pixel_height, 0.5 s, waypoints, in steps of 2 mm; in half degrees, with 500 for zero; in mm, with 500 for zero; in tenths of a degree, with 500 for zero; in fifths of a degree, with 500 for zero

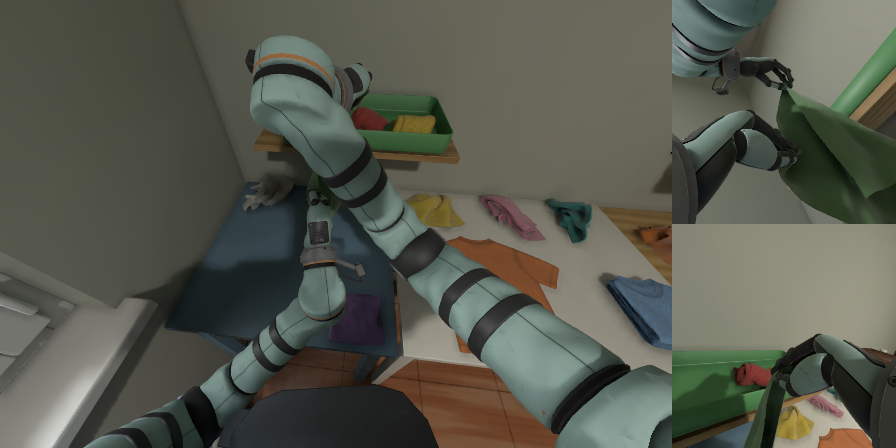R 17 160 416, -6 70 71, 78 -42 47, 0, tips 14 40 102, 20 45 105, 4 44 103. L -34 316 345, -14 22 97, 4 98 -21, 0, tips 12 -34 105, 19 -40 105, 3 -39 105. Base. Head -3 41. Camera 1354, 1 76 65, 100 -1 0

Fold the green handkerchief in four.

R357128579487478495500t501512494i497488494m500497499 L305201516465508493500t503479490i497513494m501506497 B500500500
